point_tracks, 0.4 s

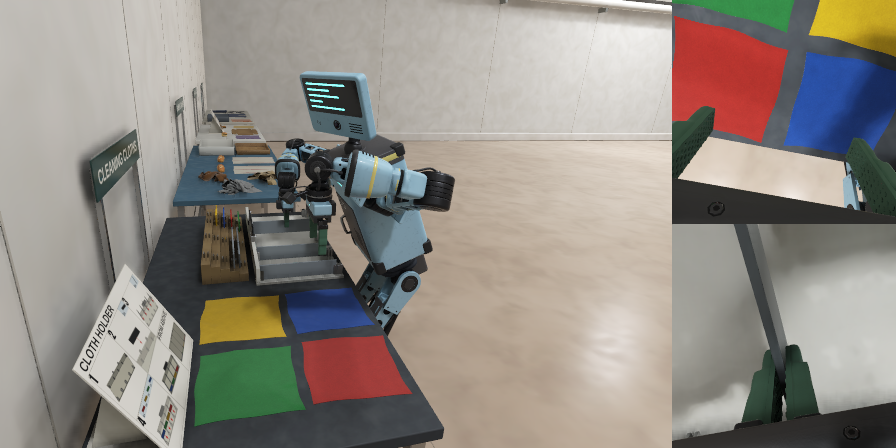R -227 1 1886, -4 94 34, 26 34 -90, 5. L -50 48 1127, -4 94 34, -24 -34 91, 110. Base. Camera 743, 4 -94 -34
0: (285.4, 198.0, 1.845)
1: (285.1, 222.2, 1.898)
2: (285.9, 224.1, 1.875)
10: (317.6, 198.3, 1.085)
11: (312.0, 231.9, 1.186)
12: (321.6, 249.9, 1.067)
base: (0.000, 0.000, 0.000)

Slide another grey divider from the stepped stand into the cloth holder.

0: (285.2, 199.2, 1.847)
1: (284.9, 223.6, 1.897)
2: (285.6, 225.1, 1.878)
